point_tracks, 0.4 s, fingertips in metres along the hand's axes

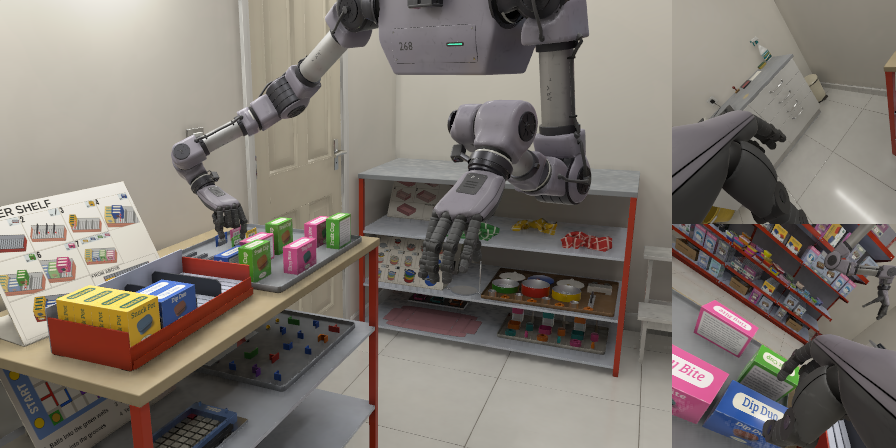R -281 27 1696, 11 98 19, 83 2 -55, 32, tips 15 14 124, 23 78 126, 5 43 74, -11 40 66, -27 38 59. L 175 57 941, 1 97 25, 72 -18 67, 96, tips 15 12 123, 26 -105 124, 5 -106 125, -16 -106 122, -40 -102 103. Base. Camera 558, -1 -97 -25
0: (223.7, 189.0, 1.673)
1: (222.9, 233.0, 1.710)
2: (237.2, 233.5, 1.682)
3 thumb: (0.015, 0.014, 0.124)
4 index: (0.023, 0.078, 0.126)
5 middle: (0.005, 0.043, 0.074)
6 ring: (-0.011, 0.040, 0.066)
7 little: (-0.027, 0.038, 0.059)
10: (455.5, 182.0, 0.911)
11: (475.2, 253.4, 0.980)
12: (428.7, 270.8, 0.902)
13 thumb: (0.015, 0.012, 0.123)
14 index: (0.026, -0.105, 0.124)
15 middle: (0.005, -0.106, 0.125)
16 ring: (-0.016, -0.106, 0.122)
17 little: (-0.040, -0.102, 0.103)
base: (0.000, 0.000, 0.000)

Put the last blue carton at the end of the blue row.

0: (223.3, 195.7, 1.677)
1: (222.7, 239.3, 1.716)
2: (237.0, 240.0, 1.687)
3 thumb: (0.014, 0.014, 0.124)
5 middle: (0.005, 0.044, 0.074)
10: (455.6, 182.0, 0.911)
11: (475.2, 253.4, 0.980)
12: (428.7, 270.8, 0.902)
